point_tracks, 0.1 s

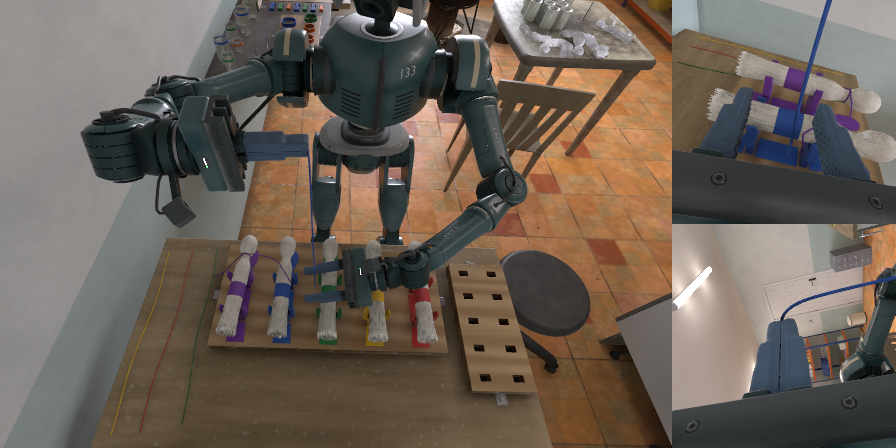R -45 -95 400, 100 -4 6, -3 56 83, 0. L -52 123 678, -98 17 13, -7 -82 56, 50. Base. Camera 771, 2 -56 -83
0: (196.0, 147.1, 0.392)
1: (297.3, 138.1, 0.391)
2: (298.4, 150.7, 0.408)
10: (367.8, 274.7, 0.663)
11: (309.3, 267.9, 0.698)
12: (310.1, 299.8, 0.658)
base: (0.000, 0.000, 0.000)

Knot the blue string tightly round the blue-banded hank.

0: (195.8, 146.9, 0.392)
1: (297.2, 138.1, 0.392)
2: (298.2, 150.7, 0.408)
